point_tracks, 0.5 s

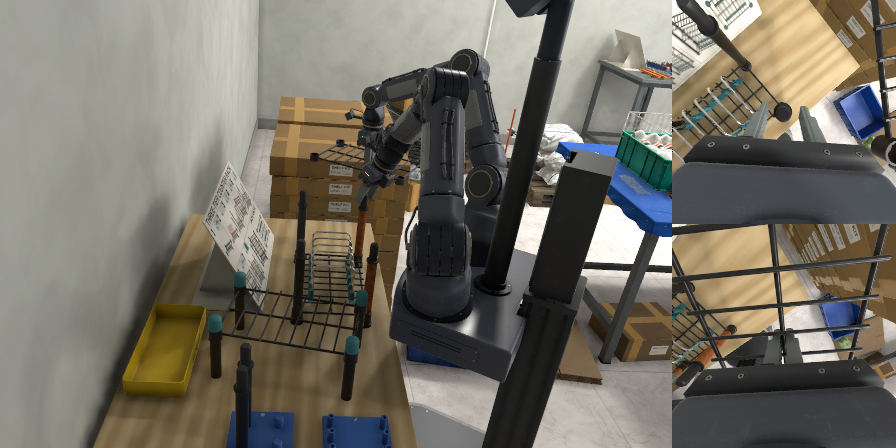R 105 -197 1843, -8 89 45, 47 -37 80, 6. L 85 -82 1653, -37 66 65, 68 -28 67, 44. Base. Camera 910, 8 -89 -45
0: (371.1, 127.6, 1.789)
1: (365.4, 164.0, 1.833)
2: (368.7, 161.8, 1.854)
10: (381.4, 165.3, 1.575)
11: (370.9, 192.5, 1.674)
12: (356.8, 197.8, 1.631)
base: (0.000, 0.000, 0.000)

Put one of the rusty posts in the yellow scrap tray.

0: (371.3, 127.0, 1.788)
1: (365.9, 163.2, 1.834)
2: (368.4, 161.5, 1.850)
10: (380.9, 169.6, 1.580)
11: (366.2, 198.1, 1.667)
12: (360.9, 200.1, 1.651)
